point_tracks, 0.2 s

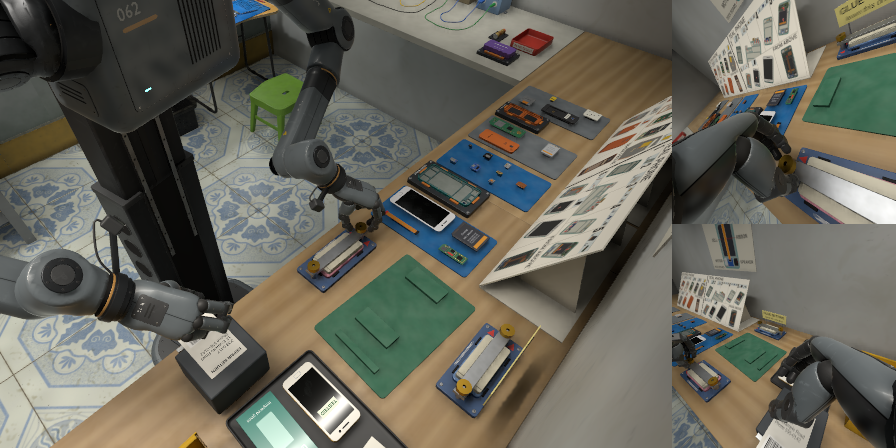R -199 127 707, 26 16 95, 88 37 -30, 34, tips 17 21 123, 26 72 124, 6 72 125, -13 40 67. L 56 3 1019, 1 66 75, -99 10 -8, 31, tips 17 -23 123, 26 -70 125, 6 -71 125, -13 -40 67. Base. Camera 819, 2 -66 -75
0: (161.2, 304.2, 0.593)
1: (195.4, 296.3, 0.716)
2: (222.7, 310.9, 0.699)
3: (0.017, 0.021, 0.123)
4: (0.026, 0.072, 0.124)
5: (0.006, 0.072, 0.125)
6: (-0.013, 0.040, 0.067)
10: (361.0, 186.0, 0.929)
11: (348.3, 225.4, 1.017)
12: (370.5, 223.1, 1.020)
13: (0.017, -0.023, 0.123)
14: (0.026, -0.070, 0.125)
15: (0.006, -0.071, 0.125)
16: (-0.013, -0.040, 0.067)
base: (0.000, 0.000, 0.000)

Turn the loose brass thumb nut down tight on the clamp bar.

0: (161.6, 303.7, 0.593)
1: (195.7, 296.0, 0.716)
2: (223.1, 310.5, 0.699)
3: (0.016, 0.021, 0.123)
4: (0.025, 0.072, 0.124)
5: (0.006, 0.072, 0.124)
10: (360.8, 186.2, 0.928)
11: (348.4, 225.6, 1.016)
12: (370.5, 222.9, 1.020)
15: (0.006, -0.070, 0.124)
16: (-0.013, -0.040, 0.066)
